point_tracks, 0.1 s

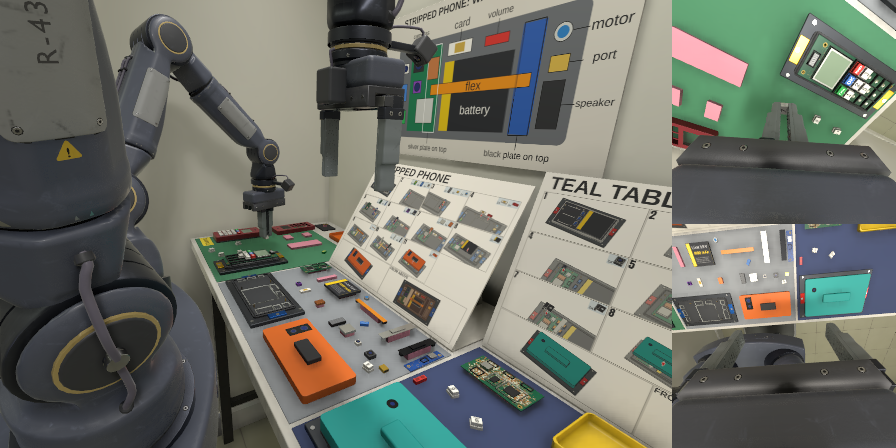R 22 -62 412, -3 96 27, 50 25 -83, 110. L -198 23 958, -2 96 28, -62 20 -76, 9. Base. Camera 348, 3 -96 -28
0: (357.3, 64.1, 0.379)
1: (327.3, 166.0, 0.466)
2: (386.1, 179.7, 0.358)
10: (263.3, 189.1, 0.925)
11: (260.7, 232.3, 0.947)
12: (268.6, 230.1, 0.968)
base: (0.000, 0.000, 0.000)

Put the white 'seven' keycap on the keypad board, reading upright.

0: (356.9, 63.9, 0.378)
1: (327.0, 165.9, 0.465)
2: (385.8, 179.7, 0.357)
10: (246.9, 189.3, 0.876)
11: (244.2, 234.6, 0.901)
12: (253.6, 232.7, 0.918)
base: (0.000, 0.000, -0.001)
